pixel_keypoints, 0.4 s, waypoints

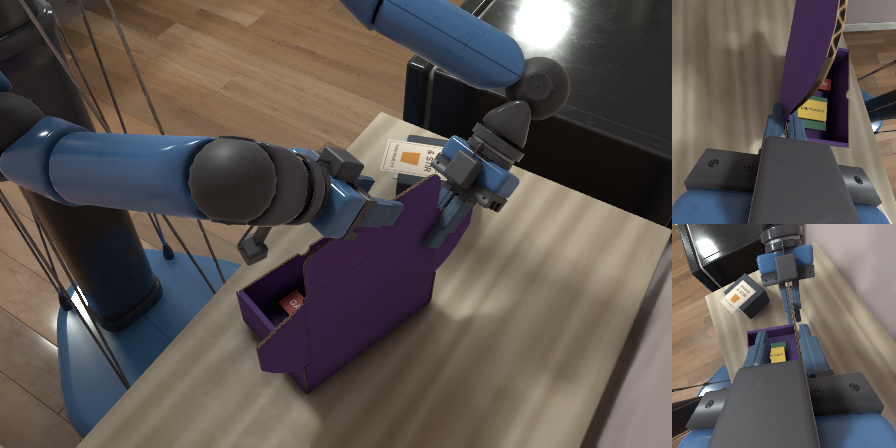R 45 -27 750, 60 5 80, 63 59 -51, 40. L 123 14 861, -54 80 26, -63 -59 51, 6. Base. Camera 857, -2 -64 -77

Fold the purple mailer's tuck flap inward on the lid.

R453428556503422546533461552 L648401500588507498598521502 B500500500
